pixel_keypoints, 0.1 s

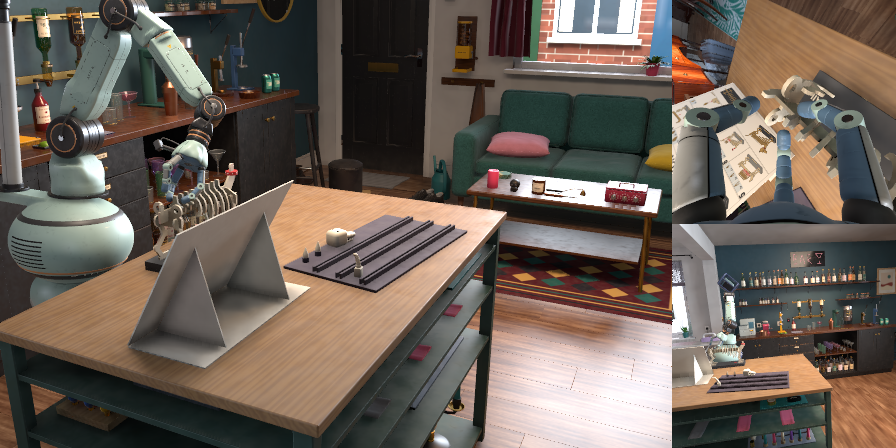R -409 -74 1763, -29 89 -35, 36 44 82, 45, tips 0 -39 147, 23 13 146, -23 13 146. Base. Camera 683, 0 -95 -32

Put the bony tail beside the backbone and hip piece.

R355385497330435495346456499t500500500i500499500m499500500
